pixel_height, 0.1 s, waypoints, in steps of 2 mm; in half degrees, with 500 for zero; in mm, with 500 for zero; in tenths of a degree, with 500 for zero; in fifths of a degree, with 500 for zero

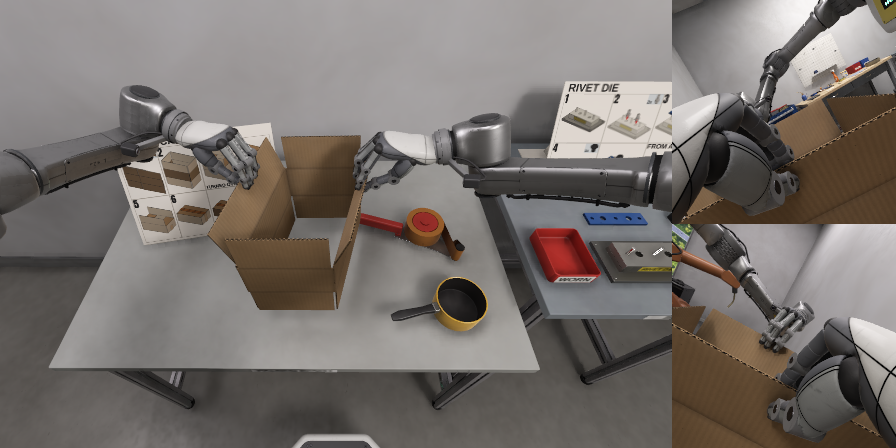R 54 465 466, -59 81 -6, -80 -57 18, 0, tips 17 42 133, 24 56 136, 6 55 135, -12 55 130. L -183 466 470, 52 80 -29, -80 58 18, 0, tips 18 -46 133, 25 -59 135, 10 -58 135, -11 -59 131. Base. Head 0 52. Camera 1589, 0 79 62, 100 0 0

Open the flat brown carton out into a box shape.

R361205532501494500500t499536481i495475486m500485491r501490494 L248197532500494501500t499467482i496526487m496515492r500508497 B500500500 E499500
